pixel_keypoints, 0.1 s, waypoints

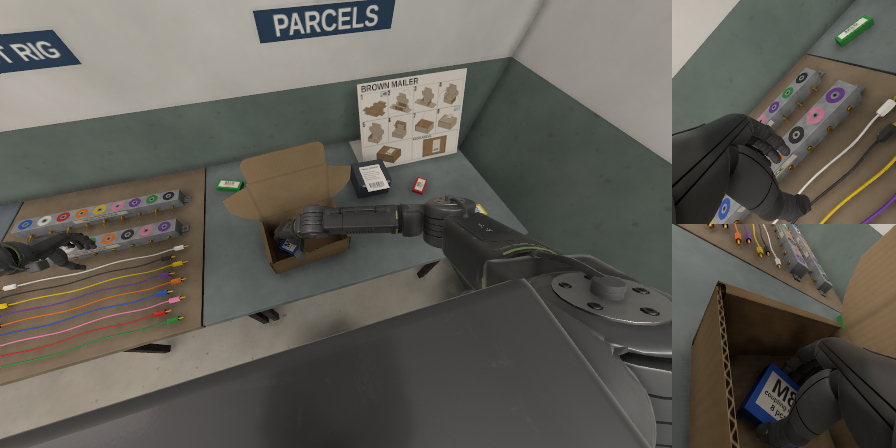R -145 64 709, 0 53 85, -91 -35 21, 52, tips 12 7 104, 17 72 105, 3 73 105, -10 73 102, -24 69 92. L -642 82 574, 0 52 85, 17 84 -51, 44, tips 13 -11 105, 18 -68 105, 3 -68 105, -10 -68 102, -23 -71 92. Base. Head -16 58. Camera 661, 0 -52 -85

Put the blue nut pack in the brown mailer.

R447500502462534505446525500t501522497i500487499m500493499r500497500 L198512500t500500500i500500499m500500500r500500500l500500500 B500500500 E501500
